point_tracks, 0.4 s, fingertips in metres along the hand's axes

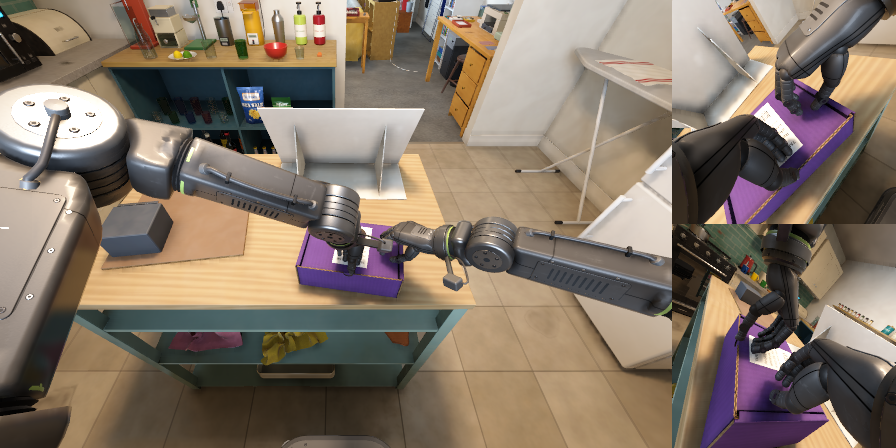R 114 66 571, -33 52 79, -73 -67 14, 12, tips 13 27 104, 18 52 105, 4 52 105, -11 52 102, -24 54 92. L 38 85 553, 0 84 54, -28 52 -80, 16, tips 12 -25 105, 18 -53 105, 3 -54 105, -10 -54 102, -23 -56 92. Base. Head 0 47. Camera 1414, 0 -68 -73
0: (420.8, 224.9, 0.477)
1: (393.7, 258.7, 0.569)
2: (382.5, 248.6, 0.573)
3 thumb: (0.013, 0.027, 0.104)
4 index: (0.018, 0.052, 0.105)
5 middle: (0.004, 0.052, 0.105)
6 ring: (-0.011, 0.052, 0.102)
7 little: (-0.024, 0.054, 0.092)
10: (355.3, 214.7, 0.488)
11: (351.0, 269.6, 0.538)
12: (355.0, 258.4, 0.567)
13 thumb: (0.012, -0.025, 0.105)
14 index: (0.018, -0.053, 0.105)
15 middle: (0.003, -0.054, 0.105)
16 ring: (-0.010, -0.054, 0.102)
17 little: (-0.023, -0.056, 0.092)
base: (0.000, 0.000, 0.000)
head: (0.001, 0.819)

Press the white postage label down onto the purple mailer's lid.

0: (420.3, 226.1, 0.479)
1: (394.8, 260.9, 0.570)
2: (381.0, 248.3, 0.576)
3 thumb: (0.012, 0.020, 0.106)
5 middle: (0.004, 0.051, 0.105)
10: (356.7, 204.9, 0.509)
11: (352.4, 258.8, 0.559)
12: (356.1, 248.5, 0.589)
14 index: (0.018, -0.054, 0.106)
16 ring: (-0.010, -0.054, 0.103)
17 little: (-0.023, -0.057, 0.092)
